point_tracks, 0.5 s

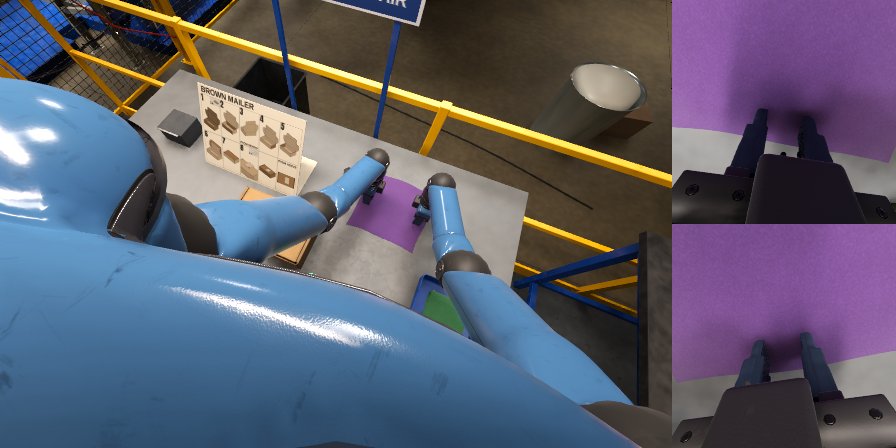R 305 -24 967, 0 39 92, 44 -83 36, 34. L 125 -104 1002, 0 40 92, -43 83 -36, 34. Base. Camera 896, 0 -40 -92
0: (428.4, 201.2, 0.857)
1: (415.2, 222.5, 0.958)
2: (420.0, 210.6, 0.977)
10: (371.6, 178.6, 0.892)
11: (364.8, 201.5, 0.993)
12: (370.3, 190.5, 1.012)
base: (0.000, 0.000, 0.000)

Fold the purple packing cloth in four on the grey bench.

0: (427.1, 203.2, 0.868)
1: (414.2, 224.0, 0.969)
2: (419.0, 212.2, 0.988)
10: (371.4, 179.4, 0.898)
11: (364.7, 202.1, 0.998)
12: (370.1, 191.1, 1.017)
